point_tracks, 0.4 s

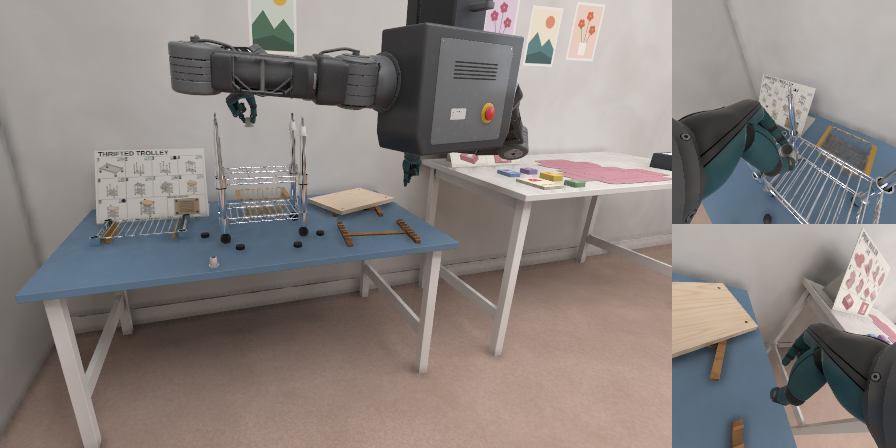R 293 -175 1554, -7 92 38, 39 -32 86, 25, tips 15 19 124, 15 75 126, 6 44 74, -10 40 66. L -294 -348 1253, 11 70 70, 95 12 -27, 9, tips 15 -29 124, 16 -60 126, 7 -45 63, -10 -43 56. Base. Camera 529, 2 -94 -34
0: (410.4, 151.4, 1.509)
1: (405.0, 181.7, 1.535)
2: (407.5, 179.2, 1.574)
3: (0.015, 0.019, 0.124)
4: (0.015, 0.075, 0.126)
5: (0.006, 0.044, 0.074)
6: (-0.010, 0.040, 0.066)
10: (235.6, 83.3, 1.168)
11: (250.2, 118.3, 1.249)
12: (242.5, 117.9, 1.257)
13: (0.015, -0.029, 0.124)
14: (0.016, -0.060, 0.126)
15: (0.007, -0.045, 0.063)
16: (-0.010, -0.043, 0.056)
base: (0.000, 0.000, 0.000)

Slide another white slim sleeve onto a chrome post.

0: (410.4, 151.3, 1.509)
1: (405.0, 181.6, 1.535)
2: (407.6, 179.2, 1.574)
5: (0.006, 0.044, 0.073)
6: (-0.010, 0.040, 0.065)
10: (213.4, 66.4, 1.198)
11: (224.6, 101.4, 1.284)
12: (218.8, 101.4, 1.285)
13: (0.018, -0.042, 0.121)
14: (0.018, -0.047, 0.122)
15: (0.007, -0.045, 0.062)
16: (-0.010, -0.044, 0.055)
